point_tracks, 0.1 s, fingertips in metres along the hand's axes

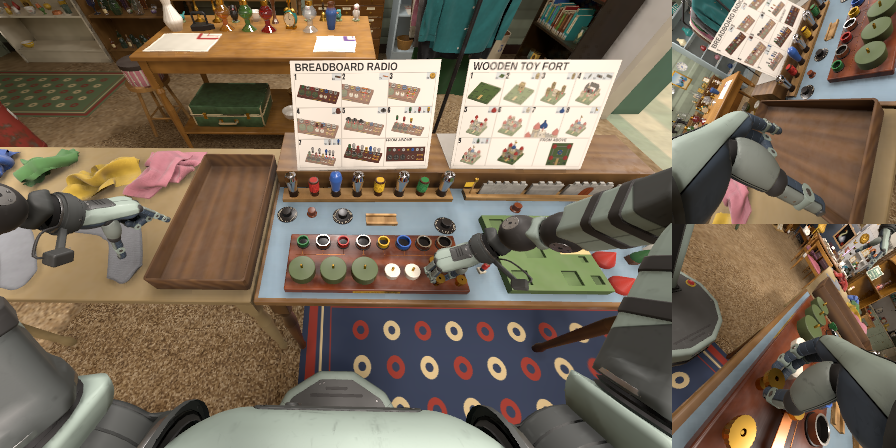R 256 131 624, 0 59 81, -100 -1 0, 18, tips 12 25 104, 20 56 105, 6 54 104, -8 36 47. L -380 23 507, 0 59 81, -52 69 -51, 61, tips 12 11 103, 13 -89 104, 5 -36 62, -9 -34 55. Base. Camera 1397, 0 -59 -80
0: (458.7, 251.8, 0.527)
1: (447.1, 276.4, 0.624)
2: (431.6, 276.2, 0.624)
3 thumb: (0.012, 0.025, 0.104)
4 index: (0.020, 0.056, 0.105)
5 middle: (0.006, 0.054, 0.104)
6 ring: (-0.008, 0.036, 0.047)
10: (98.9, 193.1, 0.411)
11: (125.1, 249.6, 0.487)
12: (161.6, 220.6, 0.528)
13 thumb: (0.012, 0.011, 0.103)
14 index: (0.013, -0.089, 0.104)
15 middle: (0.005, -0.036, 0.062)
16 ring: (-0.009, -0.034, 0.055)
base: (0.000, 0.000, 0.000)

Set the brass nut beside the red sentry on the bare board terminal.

0: (457.9, 252.9, 0.531)
1: (443.5, 277.1, 0.628)
2: (434.1, 277.0, 0.628)
3 thumb: (0.014, 0.038, 0.100)
4 index: (0.019, 0.048, 0.103)
5 middle: (0.005, 0.048, 0.102)
10: (98.9, 193.1, 0.411)
11: (125.0, 249.7, 0.487)
12: (161.7, 220.5, 0.528)
14 index: (0.013, -0.090, 0.104)
